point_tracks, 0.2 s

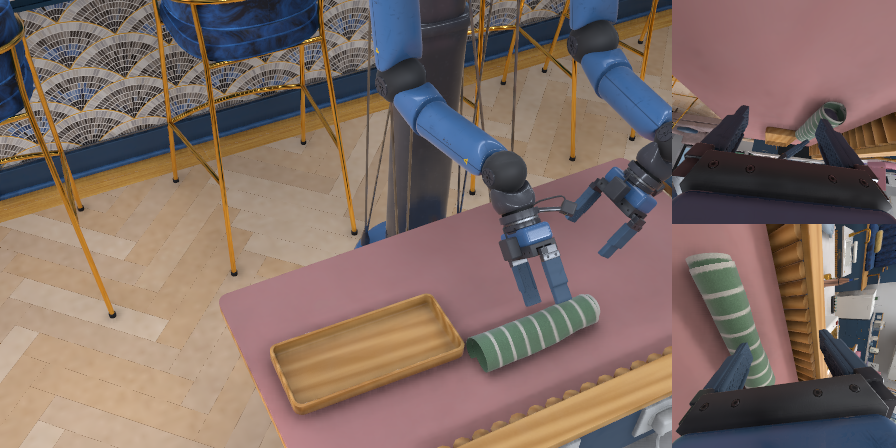R 358 123 1417, 31 95 -5, 25 -13 -96, 94. L 476 17 1560, -58 73 36, 40 64 -66, 94. Base. Camera 1201, -1 -71 -70
0: (522.7, 228.5, 1.424)
1: (529.4, 297.1, 1.472)
2: (562.2, 293.8, 1.363)
10: (634.5, 183.9, 1.517)
11: (607.7, 251.9, 1.522)
12: (571.3, 212.7, 1.597)
base: (0.000, 0.000, 0.000)

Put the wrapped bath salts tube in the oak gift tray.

0: (526.1, 227.8, 1.413)
1: (526.5, 291.8, 1.478)
2: (560.9, 298.5, 1.372)
10: (634.3, 183.4, 1.517)
11: (607.6, 251.4, 1.523)
12: (571.3, 212.3, 1.598)
